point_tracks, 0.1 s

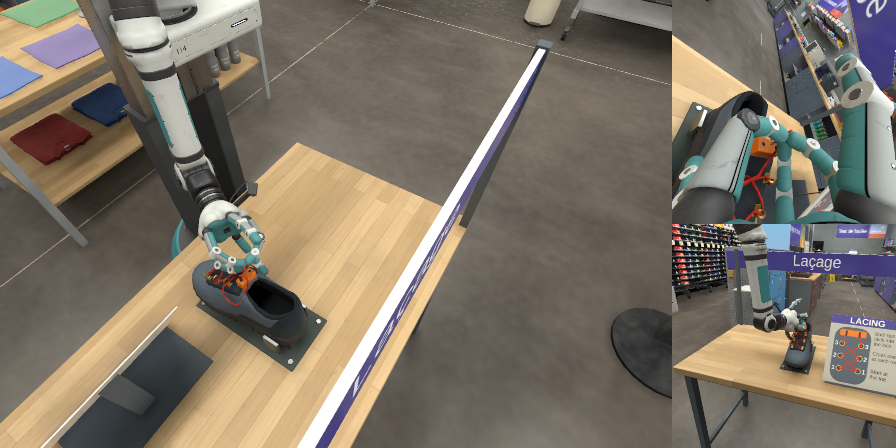R -175 81 737, 53 77 -35, -84 44 -32, 2, tips 0 -6 134, 89 -29 145, 6 8 135, -6 9 135, -110 -36 130. Base. Camera 849, 0 -61 -80
0: (219.6, 217.5, 0.779)
1: (250.8, 261.7, 0.741)
2: (240.5, 267.0, 0.734)
3: (0.000, -0.006, 0.134)
4: (0.089, -0.029, 0.145)
5: (0.006, 0.008, 0.135)
6: (-0.006, 0.009, 0.135)
7: (-0.110, -0.036, 0.130)
base: (0.000, 0.000, 0.000)

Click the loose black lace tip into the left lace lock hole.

0: (220.9, 219.1, 0.782)
1: (251.6, 263.4, 0.743)
2: (242.3, 268.2, 0.737)
3: (0.000, 0.004, 0.124)
5: (0.002, 0.002, 0.130)
6: (-0.004, 0.005, 0.133)
7: (-0.111, -0.036, 0.129)
